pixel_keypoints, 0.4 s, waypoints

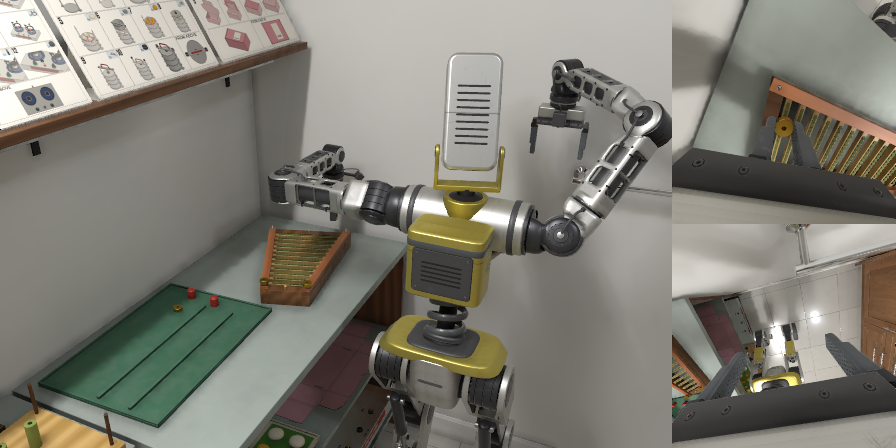R 583 -192 1647, 1 91 42, 90 18 -40, 110. L -7 -29 2043, 1 91 42, -12 42 -90, 23. Base. Camera 960, -1 -91 -42

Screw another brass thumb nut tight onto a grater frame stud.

R724324500 L507433507508485512508482502 B500500500
